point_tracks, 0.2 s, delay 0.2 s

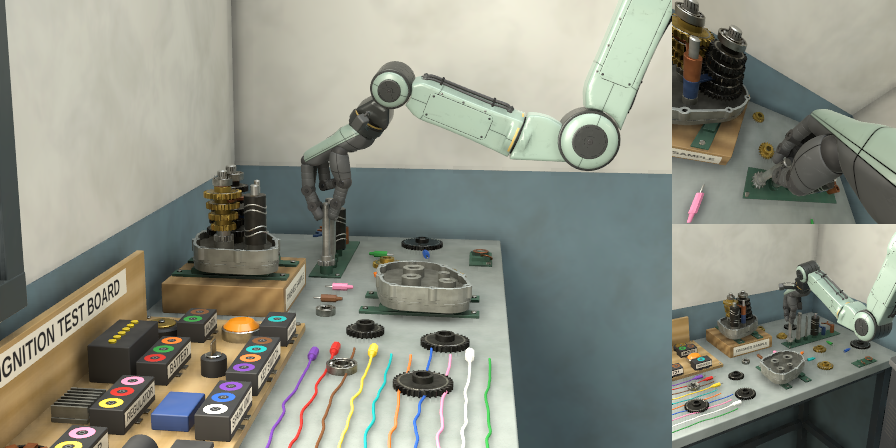R -16 -25 1740, 0 98 21, -86 -10 50, 5, tips 20 44 148, 31 67 150, 8 68 150, -13 48 75. Base. Camera 457, 0 -98 -21
0: (325.8, 143.8, 1.716)
1: (331.8, 209.8, 1.734)
2: (320.2, 208.5, 1.747)
3: (0.020, 0.044, 0.148)
4: (0.031, 0.067, 0.150)
5: (0.008, 0.068, 0.150)
6: (-0.013, 0.048, 0.075)
base: (0.000, 0.000, 0.000)

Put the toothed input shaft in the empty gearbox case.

0: (325.7, 142.1, 1.715)
1: (330.7, 208.1, 1.735)
2: (321.3, 207.0, 1.745)
3: (0.021, 0.054, 0.145)
4: (0.030, 0.061, 0.148)
5: (0.008, 0.063, 0.148)
6: (-0.013, 0.049, 0.070)
